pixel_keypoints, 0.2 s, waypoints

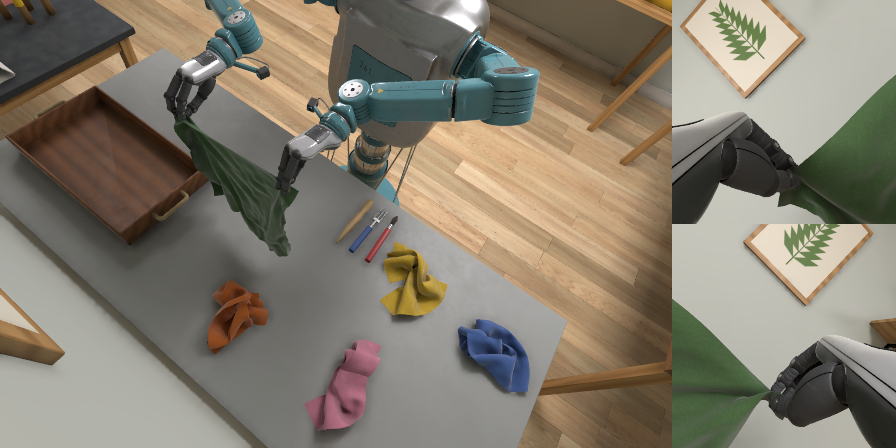R -322 -234 772, -47 79 38, -38 21 -90, 0, tips 16 42 122, 21 56 124, 5 57 123. L -103 -76 716, -47 79 39, 38 -21 90, 0, tips 14 -40 125, 21 -49 125, 3 -47 125. Base. Camera 1792, 12 -47 -87

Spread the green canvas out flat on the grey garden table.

R362262495348344498338343491t501505498i500495498m500499500 L469370496444450496439452495t503483494i498511496m501504498 B500500500
